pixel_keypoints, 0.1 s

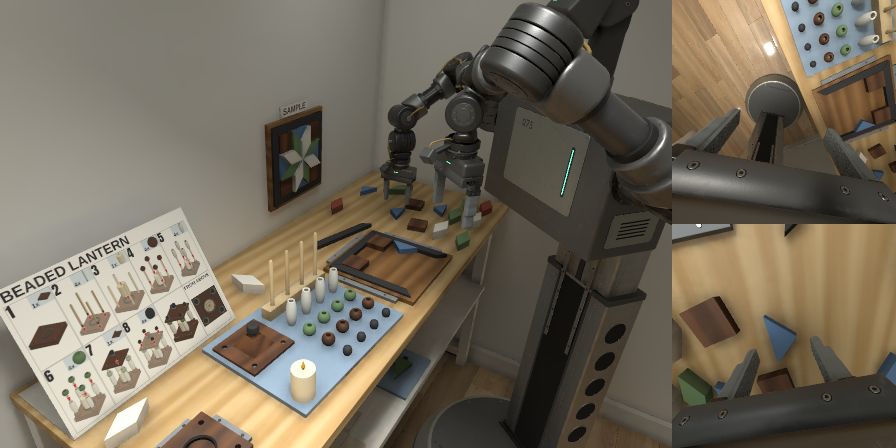R 211 -89 1701, -3 88 47, -87 -25 42, 67. L 242 -31 1019, -3 88 47, -31 -45 84, 110. Base. Camera 779, 3 -88 -47

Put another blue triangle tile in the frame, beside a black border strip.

R562417502569468503549460500 B500500500
